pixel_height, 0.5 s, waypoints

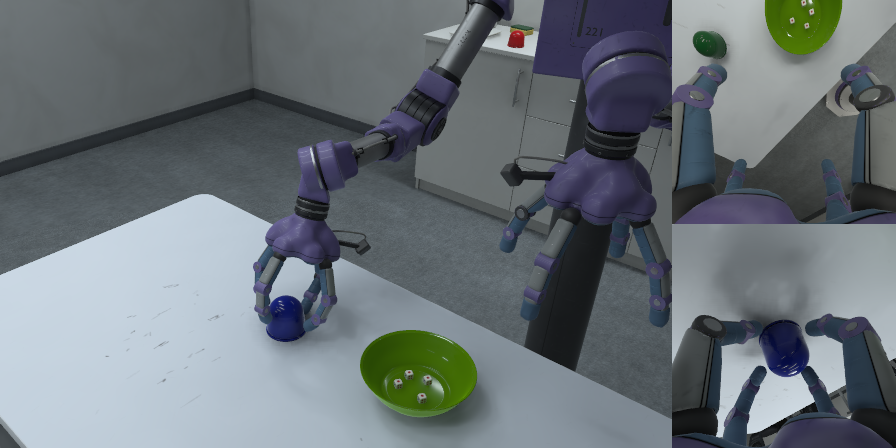R -79 700 914, -23 93 -29, -58 -37 -73, 89, tips 0 -54 179, 54 0 179, 0 54 179, -54 0 179. L 331 468 692, 0 100 0, -66 0 75, 195, tips 0 110 179, 110 0 179, 0 -110 179, -110 0 179. Camera 742, 1 49 87, 100 -1 0

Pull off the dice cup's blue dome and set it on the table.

R283312040532500474499t500499500i501500500m500500500r499500500 L576274274
